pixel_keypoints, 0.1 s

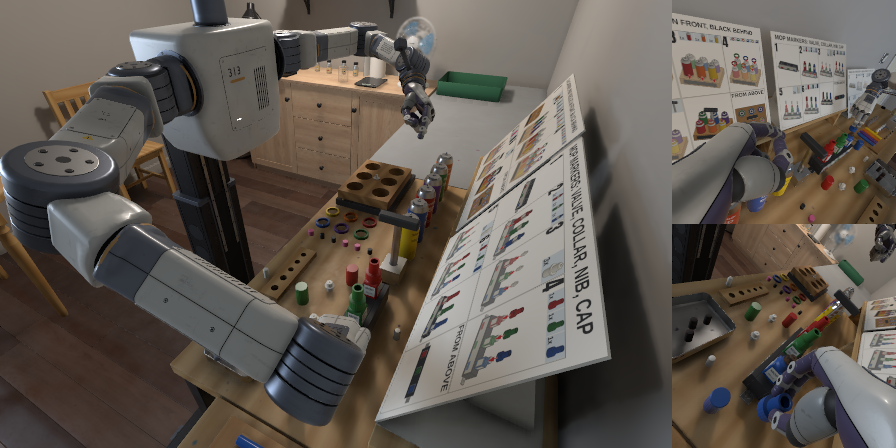R -11 219 511, 1 79 62, 20 -60 77, 13, tips 15 33 124, 24 59 125, 7 61 125, -10 42 56, -22 42 51. L 161 -228 834, -56 83 -3, -68 -43 59, 0, tips 33 -78 95, 28 -110 121, 5 -40 64, -9 -38 59, -22 -37 55. Base. Camera 601, -1 -80 -60

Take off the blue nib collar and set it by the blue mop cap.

R487671512486747522495732497t502515495i499492497m500493497r500500500l501500501 L590302500t500500500i500500500m500500500r500500499l500500500 B500500500
